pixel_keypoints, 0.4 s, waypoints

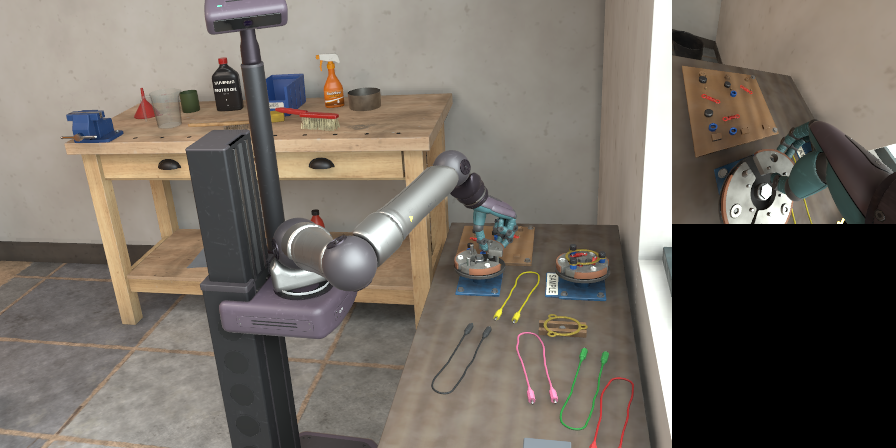R 352 43 1703, 8 91 40, 91 -23 35, 28, tips 15 26 124, 23 69 125, 6 69 125, -10 43 56, -22 42 51. Base. Camera 829, -10 -91 -39

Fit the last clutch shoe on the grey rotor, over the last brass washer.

R655461503649537505661531501t500513497i500494499m500493498r500500500l500500500 B500500500
